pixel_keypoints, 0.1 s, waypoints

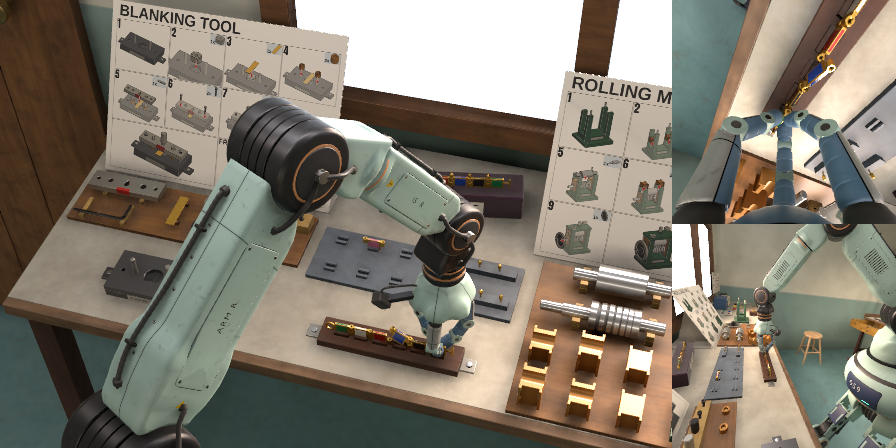R 153 175 1655, 2 72 69, 31 -66 68, 0, tips 0 -11 146, 5 4 146, -5 4 146. Camera 2171, -5 -68 -73

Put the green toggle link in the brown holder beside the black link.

R605595503599687501604666504t500516491i481488486m517490487
